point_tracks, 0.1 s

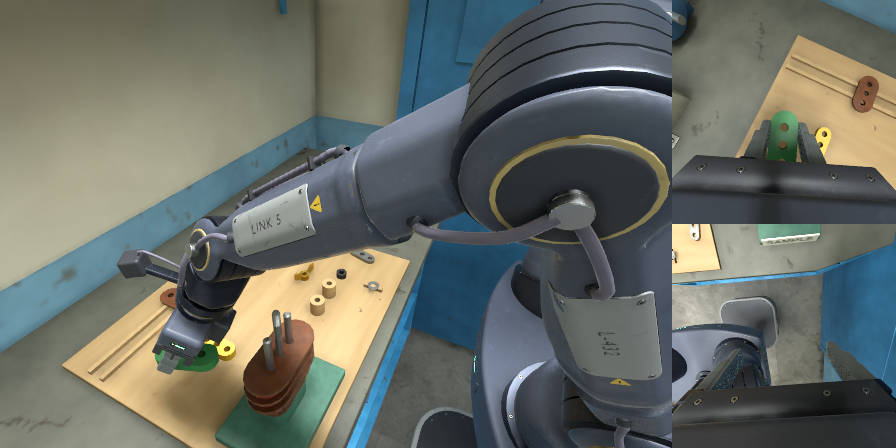R 389 -195 741, -2 83 56, 42 -50 75, 110. L -225 178 494, -51 68 52, 8 -56 82, 35. Base. Camera 534, 2 -83 -56
0: (539.4, 69.1, 0.674)
1: (518.9, 140.4, 0.692)
2: (520.7, 121.6, 0.790)
10: (201.3, 300.9, 0.432)
11: (182.7, 333.8, 0.516)
12: (164.6, 367.3, 0.471)
base: (0.000, 0.000, 0.000)

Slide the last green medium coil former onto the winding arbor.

0: (539.6, 69.1, 0.674)
1: (519.0, 140.3, 0.692)
2: (520.7, 121.6, 0.790)
10: (210.3, 279.7, 0.421)
11: (183.2, 325.2, 0.493)
12: (173.8, 352.8, 0.456)
